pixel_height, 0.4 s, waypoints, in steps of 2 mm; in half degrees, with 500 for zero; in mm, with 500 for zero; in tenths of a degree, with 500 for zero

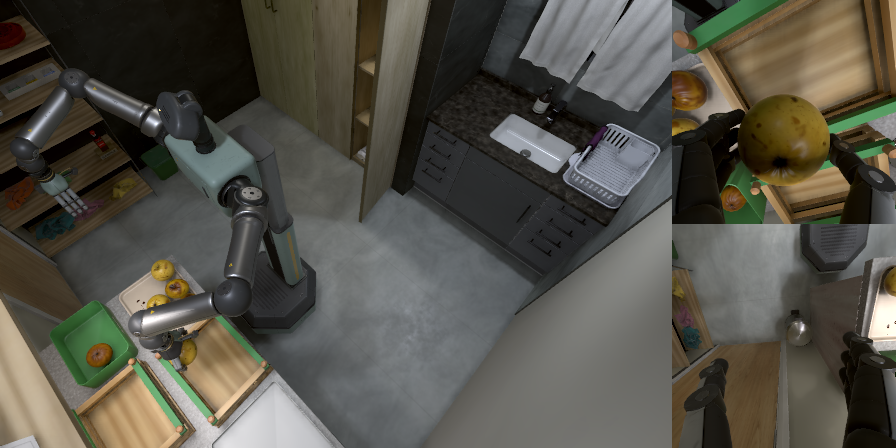R -1070 1215 864, 0 100 0, 71 0 -70, 126, tips 0 -75 145, 23 74 147, 0 74 147, -23 74 147. L -534 1323 292, -1 100 2, 34 2 -94, 93, tips 0 55 145, 23 -51 146, 0 -55 146, -23 -49 147. Base. Camera 2427, 0 85 53, 100 0 0

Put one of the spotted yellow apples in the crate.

R070199606 L197373550499501501485t500488500i500506500m500507500r500507500 B500500500
